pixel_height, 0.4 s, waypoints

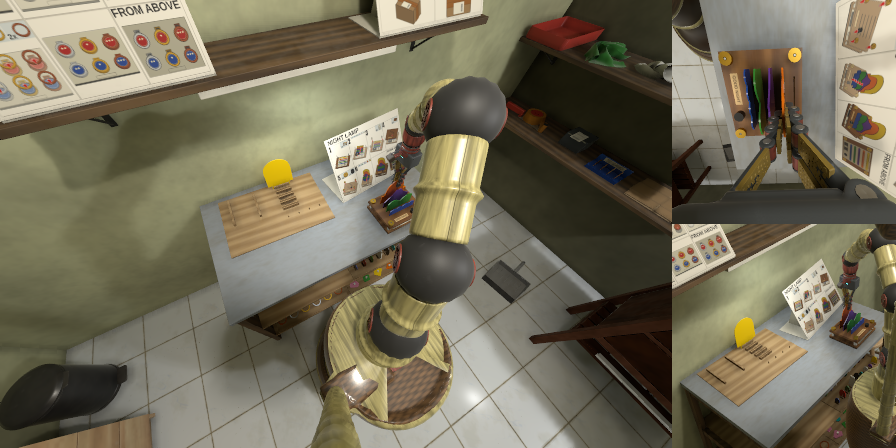R 263 711 654, 0 100 1, -49 -1 87, 2. Base. Camera 874, 0 85 53, 100 0 0

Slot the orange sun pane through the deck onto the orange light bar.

R397182156499500500498 B501500500
